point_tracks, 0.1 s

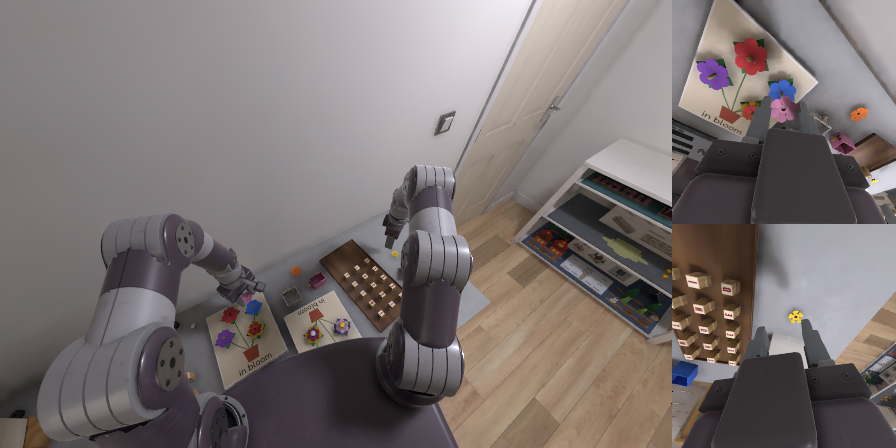R 215 63 933, -1 65 76, 48 -67 57, 49. L -294 237 785, 0 64 77, 49 -67 56, 36. Base. Head -17 50. Camera 866, 0 -64 -77
0: (396.8, 218.9, 0.842)
1: (387.4, 245.7, 0.914)
2: (393.5, 233.3, 0.953)
10: (232.9, 278.7, 0.693)
11: (250.6, 288.6, 0.801)
12: (238.7, 303.0, 0.769)
base: (0.000, 0.000, 0.000)
head: (-0.300, 0.869)

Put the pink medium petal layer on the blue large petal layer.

10: (233.7, 281.6, 0.703)
11: (251.0, 291.2, 0.811)
12: (239.3, 305.3, 0.780)
head: (-0.298, 0.869)
